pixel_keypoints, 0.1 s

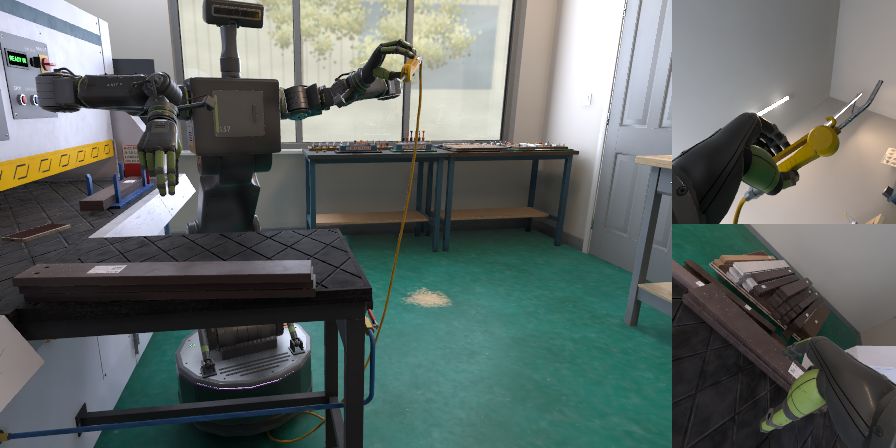R -356 -86 956, 0 96 27, 19 27 -94, 96, tips 15 -9 124, 24 102 126, 7 102 125, -10 40 66, -21 39 60. L 191 -418 1146, 93 18 -32, 7 77 63, 30, tips 14 -20 125, 20 -65 126, 3 -65 125, -12 -65 122, -27 -61 109. Base. Camera 359, 0 -97 -26

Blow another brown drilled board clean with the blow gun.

R329377464340457464329473465t500500501i500500500m500500500r500500499l499500500 L528254500572268496572248504t500486497i500506499m500502500r500501500 B500500500
